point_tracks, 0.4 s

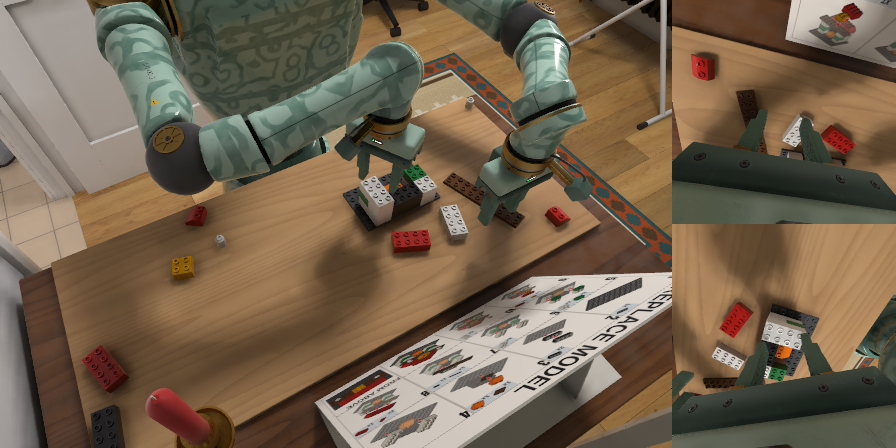R 72 -77 759, 0 57 82, -86 -42 28, 46. L 269 -22 746, 0 57 82, -88 39 -27, 46. Base. Camera 1470, 0 -57 -82
0: (384.6, 123.7, 0.660)
1: (395.5, 184.8, 0.750)
2: (360.5, 169.3, 0.769)
10: (522.2, 160.0, 0.648)
11: (481.7, 217.3, 0.737)
12: (512.6, 202.1, 0.755)
base: (0.000, 0.000, 0.000)

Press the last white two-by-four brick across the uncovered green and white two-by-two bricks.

0: (366.6, 129.6, 0.630)
1: (371.3, 198.7, 0.713)
2: (352.3, 169.7, 0.746)
10: (487.2, 157.0, 0.669)
11: (449.1, 209.8, 0.762)
12: (484.6, 201.2, 0.773)
